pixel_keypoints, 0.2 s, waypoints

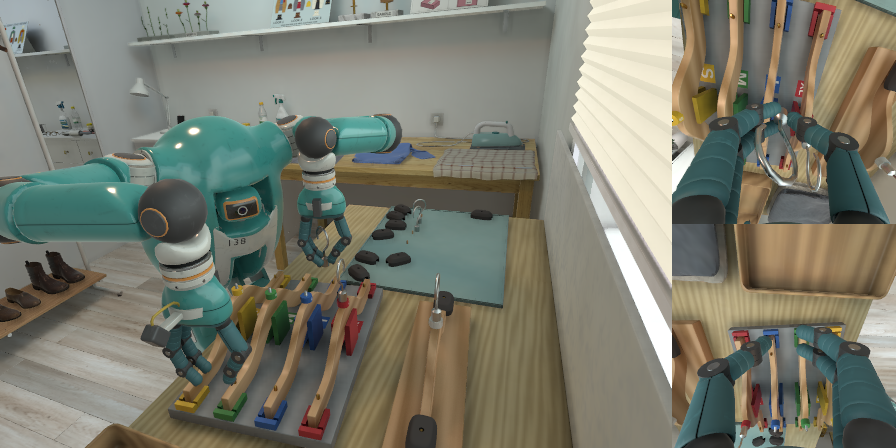R -165 199 549, 7 91 41, -96 -5 28, 27, tips 0 -22 146, 12 21 147, -12 22 147. L -19 64 803, 7 92 39, 98 0 -18, 5, tips 0 11 145, 12 -11 146, -12 -11 146. Base. Camera 563, -7 -91 -40

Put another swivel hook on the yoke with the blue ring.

R359607500395722499362714501t500500500i500500500m500500500 L461486433473575438463575436t500489495i500509496m500510496 B500500500
